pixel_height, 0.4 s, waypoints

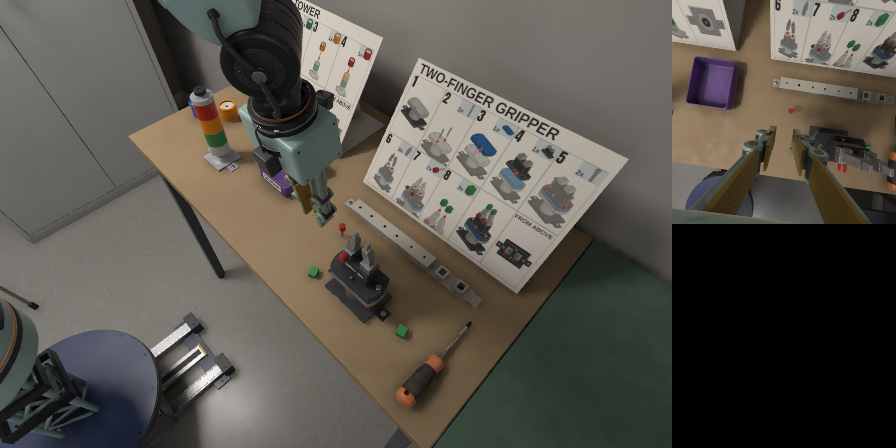R -46 546 443, 11 99 12, 70 1 -72, 32. Base. Camera 687, -1 80 60, 100 1 0

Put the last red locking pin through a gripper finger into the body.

R340214083504501494500 B500500500
